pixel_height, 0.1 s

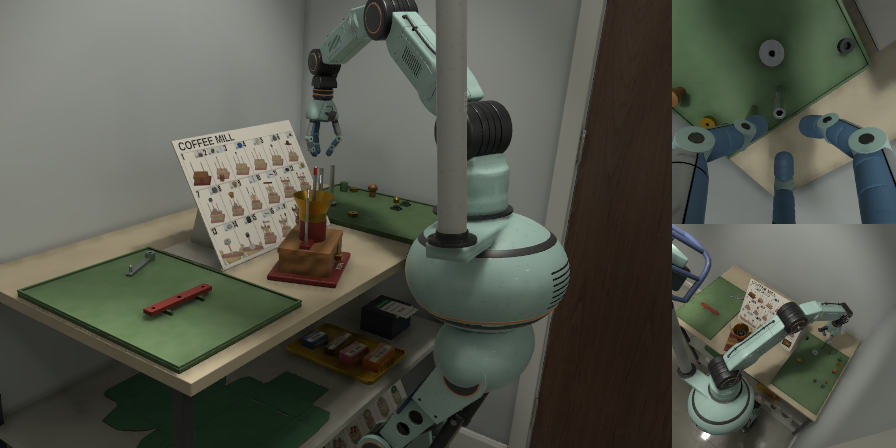R -23 404 1882, 0 100 -1, -98 0 19, 32, tips 0 -24 147, 21 12 147, -20 12 147. Base. Camera 563, 2 32 95, 100 -6 0

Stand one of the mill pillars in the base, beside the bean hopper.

R319151153501500500501t500500500i500500500m500500500 B500500500
